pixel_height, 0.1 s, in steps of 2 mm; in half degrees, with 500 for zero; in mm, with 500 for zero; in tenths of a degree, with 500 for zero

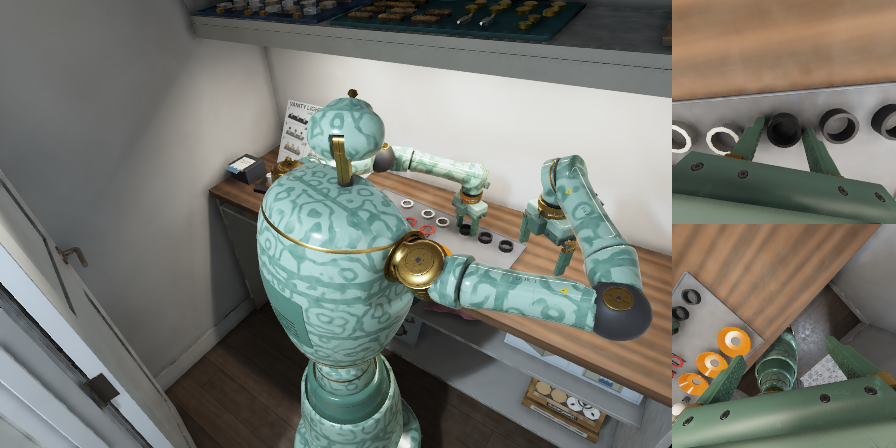R 406 685 680, -1 100 -1, 28 -1 -96, 110. L 349 910 1049, -1 100 0, 48 1 -88, 54. Base. Camera 1772, -7 63 78, 99 10 0

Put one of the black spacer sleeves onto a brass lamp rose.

L465227431500500500485 B500500500
